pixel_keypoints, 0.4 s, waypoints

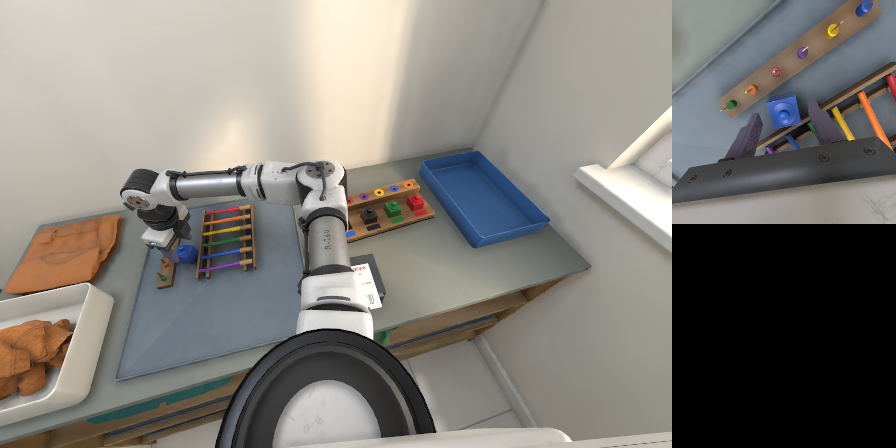R -421 62 695, -16 59 79, 14 -78 61, 62. Base. Camera 1464, 0 -63 -78

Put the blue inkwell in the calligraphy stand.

R325499528341558524355521523
